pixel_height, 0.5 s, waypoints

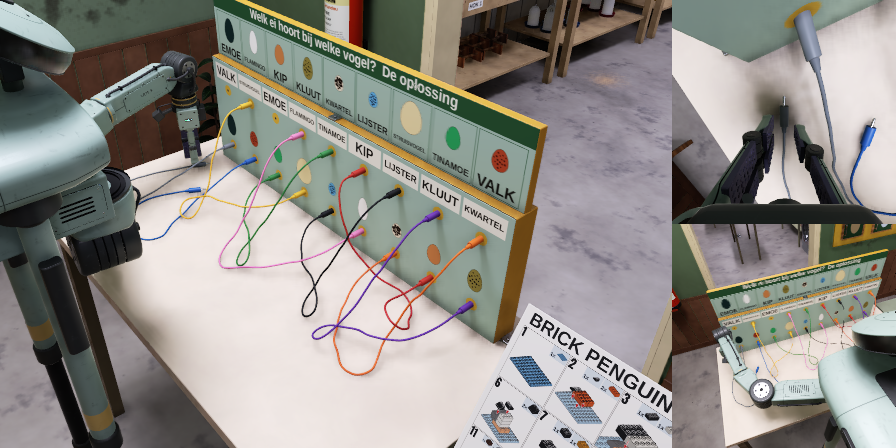R -385 881 1574, 2 100 0, 29 -1 -96, 26. Base. Camera 922, 0 58 82, 100 0 0

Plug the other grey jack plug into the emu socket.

R193161019501500500500 B500500500
